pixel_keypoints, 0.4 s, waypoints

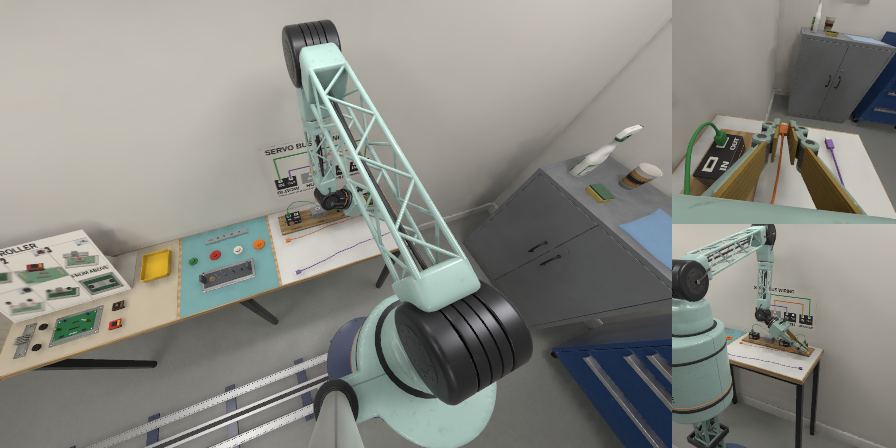R 229 -92 1115, 79 5 61, 33 80 -50, 15. Base. Head -17 58. Camera 968, 0 -53 -85

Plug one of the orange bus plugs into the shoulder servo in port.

R530459443541459461542465474 B500500500
